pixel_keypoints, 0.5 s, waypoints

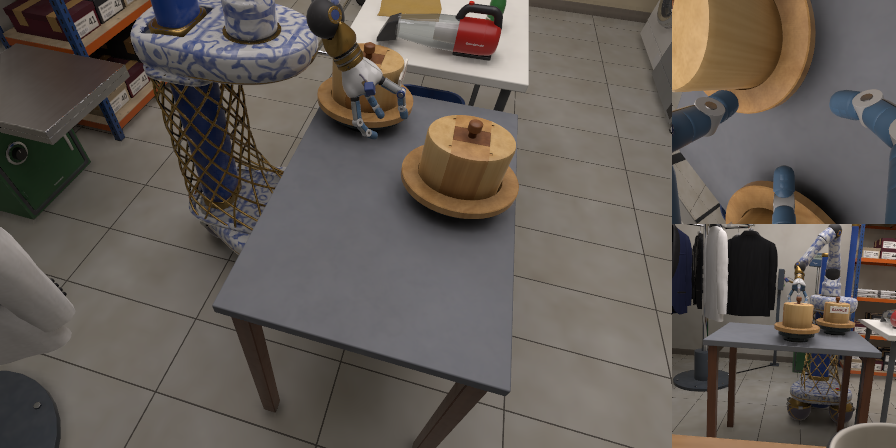R 111 -236 958, 52 66 54, -81 18 56, 74, tips 0 -45 147, 39 22 147, -39 23 146. Base. Camera 1540, 3 -64 -77

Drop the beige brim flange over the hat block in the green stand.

done
